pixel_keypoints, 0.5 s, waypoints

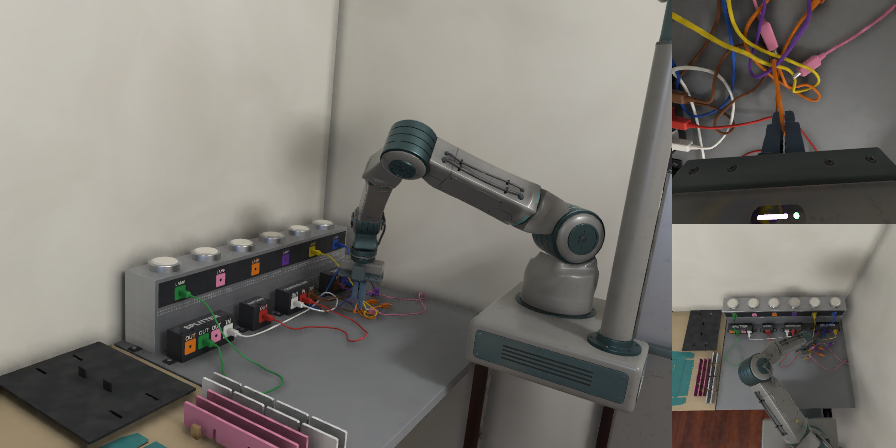R 58 210 1479, -10 97 22, 96 15 -24, 3. Camera 573, 8 -97 -22

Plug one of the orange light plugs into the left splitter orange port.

R529543490522607489528610490
